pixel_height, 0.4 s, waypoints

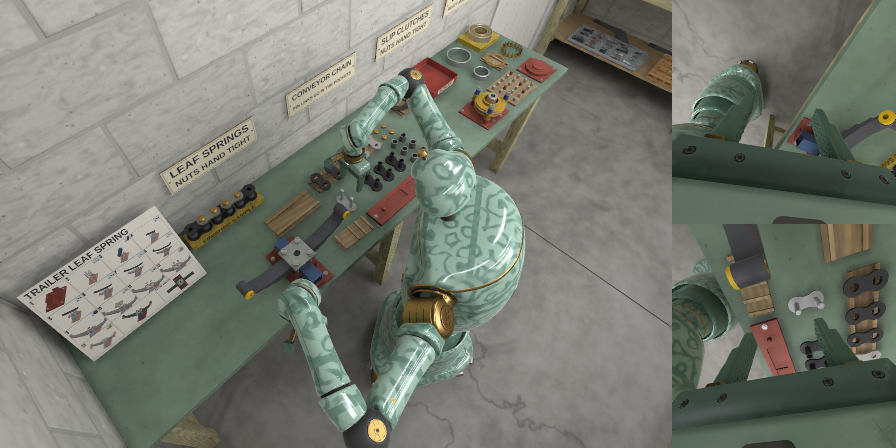R 53 1050 822, -1 100 -1, -65 0 76, 70. L -77 1023 313, 0 100 0, -85 -1 52, 70. Base. Camera 1268, 0 85 53, 100 0 0

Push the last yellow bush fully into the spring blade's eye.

R362160228501507499500 L305328245500499499500 B500500500
